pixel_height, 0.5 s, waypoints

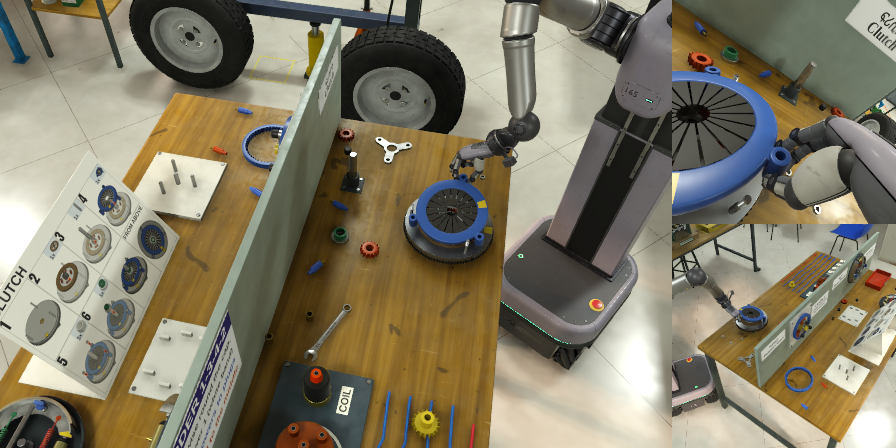R 313 1142 1062, -11 97 -24, -91 0 41, 11, tips 12 29 103, 21 52 106, 3 54 104, -8 36 47. Base. Camera 1244, 0 78 63, 100 0 0

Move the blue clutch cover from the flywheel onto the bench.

R464177113503500499489t506530485i495478490m502485492r500499501 B500500500
